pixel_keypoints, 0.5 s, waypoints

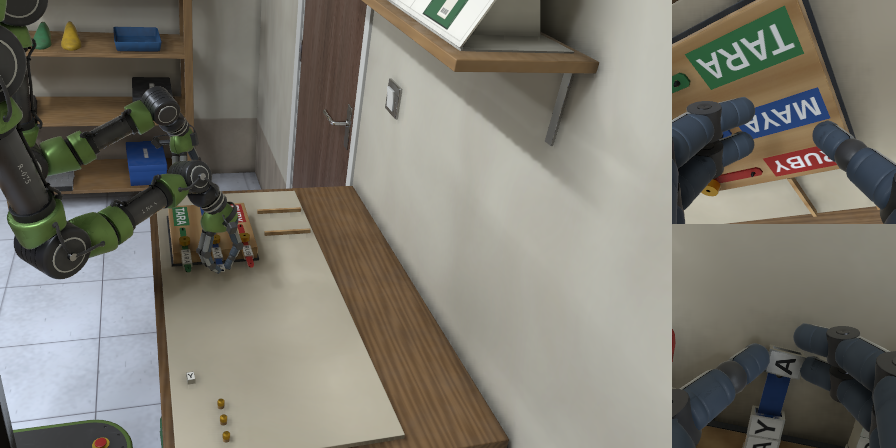R -274 97 1536, -3 95 31, -80 17 -58, 16, tips 0 -18 146, 12 14 146, -12 16 147. L -389 -114 1730, 11 92 39, 24 -40 88, 35, tips 0 26 146, 12 -26 147, -12 -25 146. Base. Camera 957, 10 -86 -51

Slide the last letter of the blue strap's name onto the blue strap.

R383478516388548513379550519t500504499i500499500m500494498 L346371500361429502350442498t500500500i500500500m500500500
